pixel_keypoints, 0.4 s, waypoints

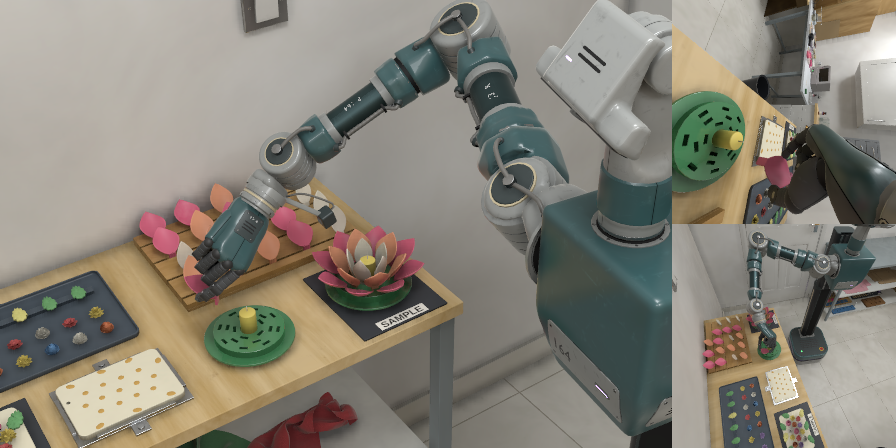R -196 89 1513, -65 59 48, -9 58 -81, 27, tips 15 18 124, 15 75 125, 7 44 64, -10 41 58, -21 41 52. Base. Camera 1035, -5 -82 -57

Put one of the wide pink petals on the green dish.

R417525505372584501368603509t500507499i500493499m500500500r500500500l500500500 B500500500
